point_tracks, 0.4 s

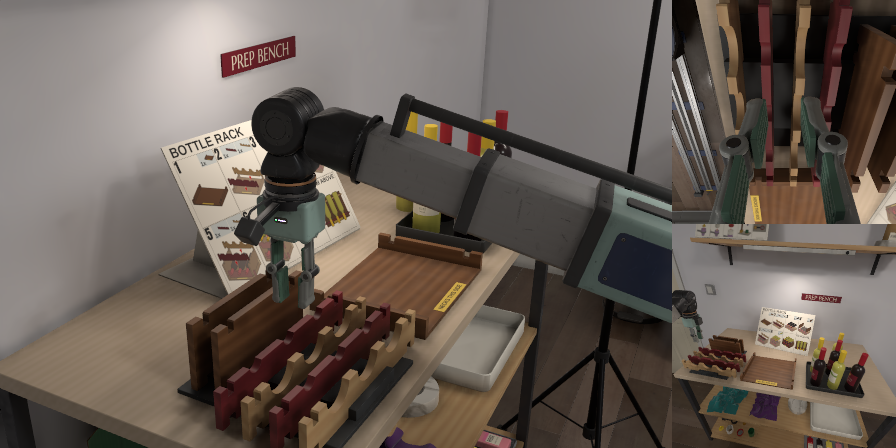R -55 88 968, 0 92 38, -90 -17 41, 25. Camera 642, 0 -93 -38
0: (290.2, 204.5, 0.923)
1: (307.6, 294.1, 0.959)
2: (277.5, 287.1, 0.978)

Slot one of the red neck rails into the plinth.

0: (297.1, 225.0, 0.937)
1: (313.5, 312.8, 0.972)
2: (284.6, 304.8, 0.992)
